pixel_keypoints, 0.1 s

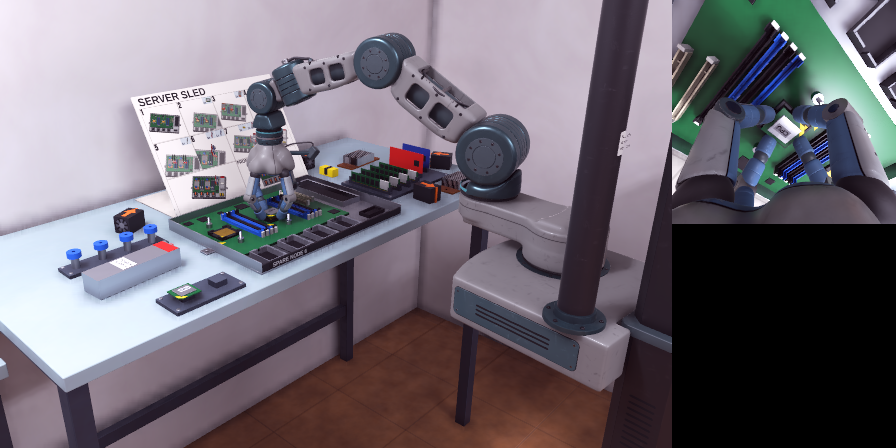R -147 -34 1500, 0 92 39, -69 28 -67, 40, tips 0 -29 157, 28 0 157, 0 31 157, -28 0 157. Base. Camera 584, 0 -92 -39

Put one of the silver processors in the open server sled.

R434402500443472497428481503t500502500i497500499m500497499r503500499
